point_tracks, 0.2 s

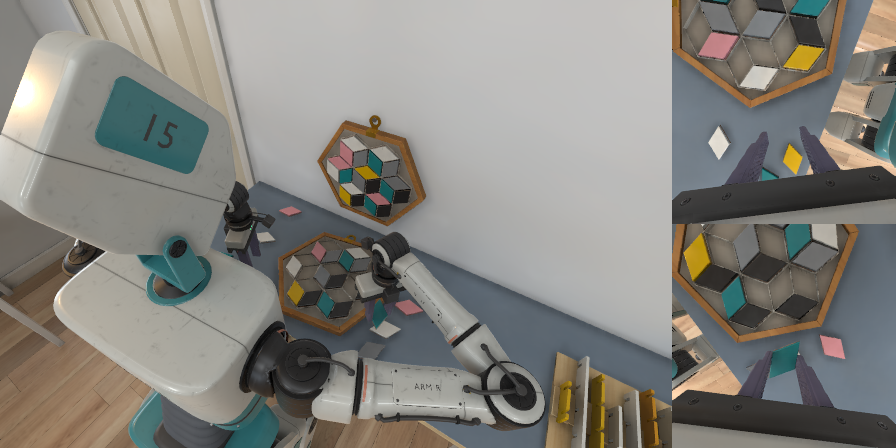R 112 233 820, 0 70 72, 95 -22 22, 43. L -249 113 933, 0 70 72, -10 71 -69, 58. Base. Camera 834, 0 -69 -72
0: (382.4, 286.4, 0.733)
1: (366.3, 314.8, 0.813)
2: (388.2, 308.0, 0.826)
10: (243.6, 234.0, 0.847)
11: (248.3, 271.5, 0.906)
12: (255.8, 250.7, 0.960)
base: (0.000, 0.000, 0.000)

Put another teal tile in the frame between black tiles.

0: (371.8, 273.1, 0.761)
1: (359.2, 302.1, 0.839)
2: (376.6, 295.1, 0.854)
10: (228.6, 227.0, 0.865)
11: (233.2, 264.1, 0.924)
12: (243.0, 244.4, 0.978)
